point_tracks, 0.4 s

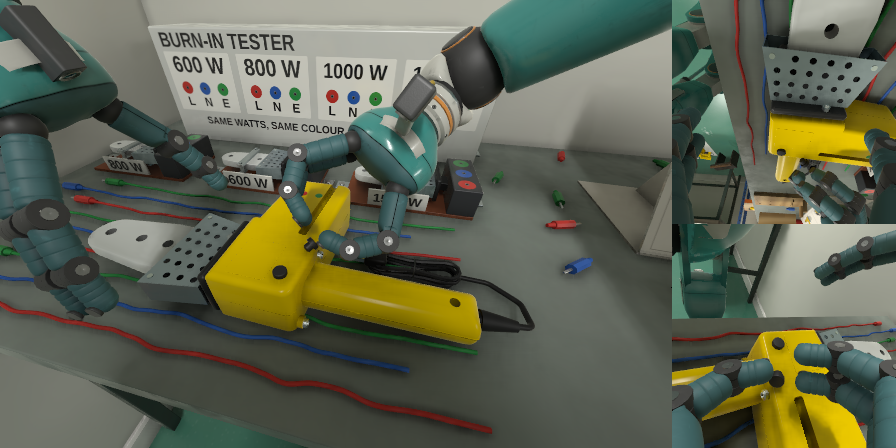R -25 9 233, -70 71 -13, -72 -69 10, 15, tips 0 -16 130, 12 15 131, -12 16 130. L -142 -2 216, 41 76 51, 20 -62 76, 126, tips 0 75 145, 12 -74 147, -12 -74 147. Base. Head 14 40. Camera 248, 0 -77 -64
0: (395.9, 144.6, 0.249)
1: (320.8, 247.0, 0.231)
2: (293.5, 220.2, 0.234)
3: (0.000, -0.016, 0.130)
4: (0.012, 0.015, 0.131)
5: (-0.012, 0.016, 0.130)
10: (13.6, 67.0, 0.155)
11: (212.9, 177.4, 0.271)
12: (81.7, 292.3, 0.160)
13: (0.000, 0.075, 0.145)
14: (0.012, -0.074, 0.147)
15: (-0.012, -0.074, 0.147)
base: (0.000, 0.000, 0.000)
head: (0.237, 0.697)

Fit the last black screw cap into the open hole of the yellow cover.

0: (395.4, 149.4, 0.252)
1: (321.2, 250.8, 0.235)
2: (294.6, 224.7, 0.238)
13: (0.000, 0.074, 0.146)
